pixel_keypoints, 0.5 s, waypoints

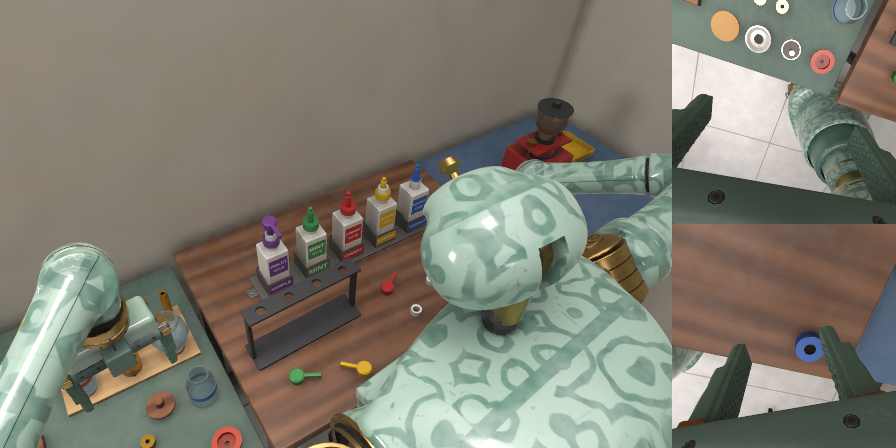R 397 59 1197, -2 70 71, 51 -60 61, 57. L -284 211 721, -1 71 71, 79 -42 44, 110. Base. Camera 993, 2 -71 -71

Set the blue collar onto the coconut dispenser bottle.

R710507517693579514696543517 L268651500337688500246766499 B500500500
